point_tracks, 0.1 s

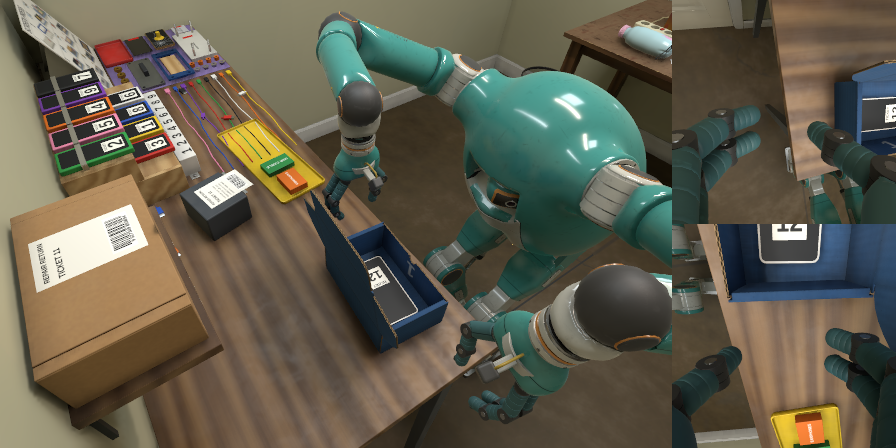R 39 -43 852, 0 65 76, -88 37 -31, 65, tips 0 -42 145, 12 40 147, -12 40 147. L 181 202 544, -29 56 78, -36 -82 45, 37, tips 0 27 145, 12 -26 147, -12 -26 147. Base. Camera 739, -2 -66 -75
0: (356.2, 157.1, 0.760)
1: (371.5, 194.8, 0.865)
2: (335.8, 209.3, 0.838)
3: (0.000, -0.042, 0.145)
4: (0.012, 0.040, 0.147)
5: (-0.012, 0.040, 0.147)
10: (533.7, 347.6, 0.450)
11: (462.4, 356.3, 0.556)
12: (484.3, 398.8, 0.531)
13: (0.000, 0.027, 0.145)
14: (0.012, -0.026, 0.147)
15: (-0.012, -0.026, 0.147)
base: (0.000, 0.000, 0.000)

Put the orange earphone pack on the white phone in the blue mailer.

0: (343.3, 139.6, 0.788)
1: (359.6, 176.6, 0.896)
2: (323.9, 191.2, 0.868)
3: (0.000, -0.043, 0.145)
4: (0.012, 0.042, 0.147)
5: (-0.012, 0.042, 0.147)
10: (533.7, 347.2, 0.450)
11: (462.4, 356.0, 0.556)
12: (484.5, 398.8, 0.531)
13: (0.000, 0.028, 0.146)
14: (0.012, -0.027, 0.147)
15: (-0.012, -0.027, 0.147)
